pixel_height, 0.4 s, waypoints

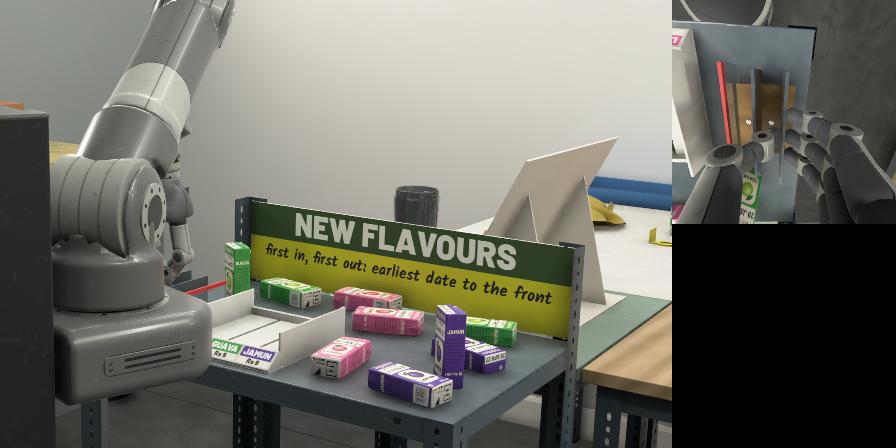R -296 484 1908, -3 100 2, -84 -3 54, 0, tips 0 -13 175, 30 10 178, 0 10 178, -30 10 178. Base. Camera 560, 1 20 98, 100 -3 0

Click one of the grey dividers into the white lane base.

R160247127t500520490i500489495m500489495r500489495 B500500500
